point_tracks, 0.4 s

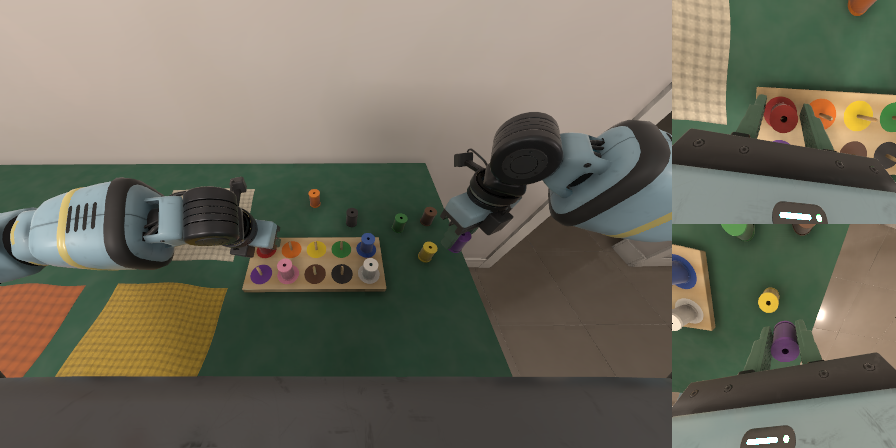R 243 30 455, 0 61 79, 91 -32 25, 30. L -165 39 522, 6 23 97, 99 12 -9, 45. Base. Head 0 52. Camera 479, 0 -62 -79
0: (486.2, 196.1, 0.360)
1: (444.8, 242.1, 0.449)
2: (464.1, 233.6, 0.461)
10: (240.0, 229.3, 0.406)
11: (277.7, 241.6, 0.519)
12: (250.8, 238.0, 0.525)
base: (0.000, 0.000, 0.000)
head: (0.001, 0.906)

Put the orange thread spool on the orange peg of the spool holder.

0: (486.4, 196.3, 0.360)
1: (445.4, 241.9, 0.449)
2: (463.7, 234.0, 0.461)
10: (234.1, 209.2, 0.374)
11: (275.7, 227.7, 0.487)
12: (247.1, 224.0, 0.493)
